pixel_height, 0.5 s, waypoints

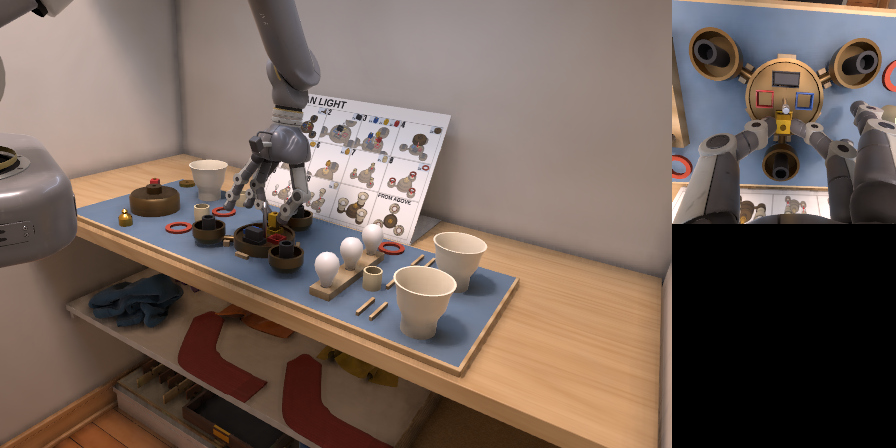R -101 362 938, -10 99 -14, -85 -1 53, 14, tips 0 -21 175, 30 95 176, 0 16 176, -30 94 177. Base. Camera 440, 2 38 93, 100 -6 0

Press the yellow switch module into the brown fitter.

R274218061499500500486t500516494i500500500m500474488r500501499
